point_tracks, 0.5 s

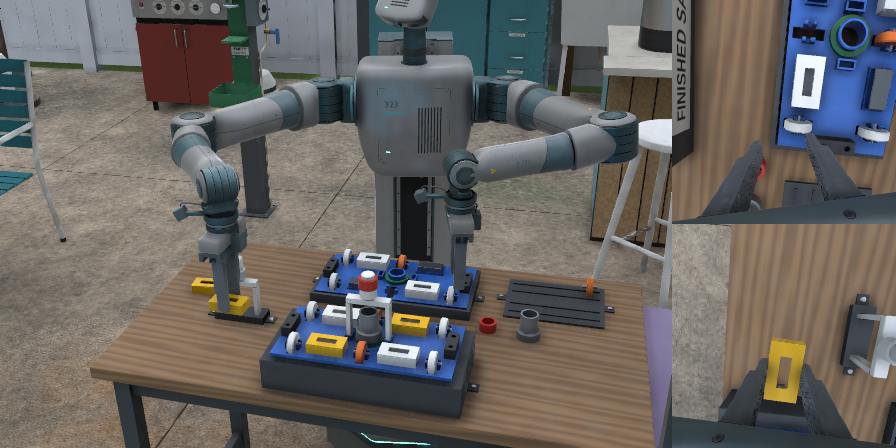R -223 157 1669, 3 91 42, 32 -41 85, 40. L 271 117 1788, 3 90 44, 4 -44 90, 56. Base. Camera 994, -4 -90 -44
0: (223.2, 247.1, 1.618)
1: (221.9, 305.7, 1.643)
2: (234.3, 291.6, 1.694)
10: (458.2, 227.5, 1.736)
11: (454.8, 267.3, 1.822)
12: (458.2, 284.2, 1.754)
base: (0.000, 0.000, 0.000)

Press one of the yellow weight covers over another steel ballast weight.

0: (278.6, 216.4, 1.679)
1: (278.1, 272.0, 1.710)
2: (286.4, 261.1, 1.753)
10: (521.7, 242.7, 1.661)
11: (508.0, 284.5, 1.745)
12: (528.0, 301.0, 1.682)
